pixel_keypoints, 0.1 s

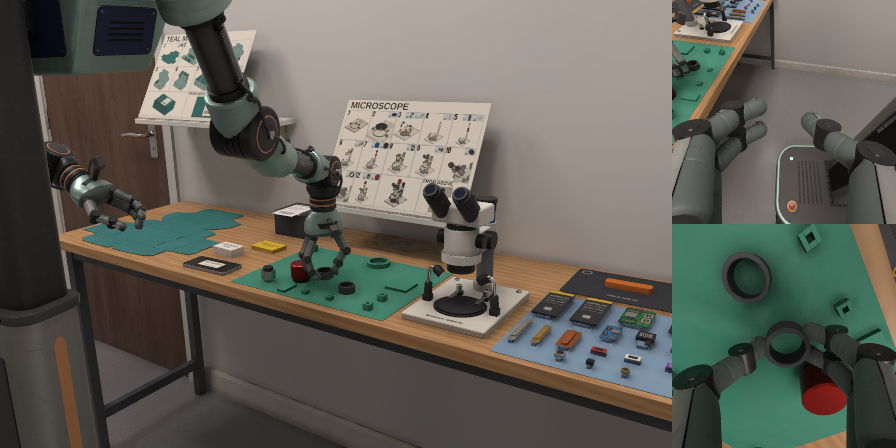R -24 107 1452, 3 95 30, -92 15 -36, 29, tips 0 -22 145, 12 24 146, -12 24 147. L -418 -4 1276, 79 54 -30, -49 25 -83, 30, tips 0 24 145, 12 -23 146, -12 -23 146. Base. Camera 532, -3 -96 -27

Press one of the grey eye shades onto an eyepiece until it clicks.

R492478480502551483487554488t500536480i500473488m500469487 L254449499283501497304490501t500500500i500500500m500499501 B500500500
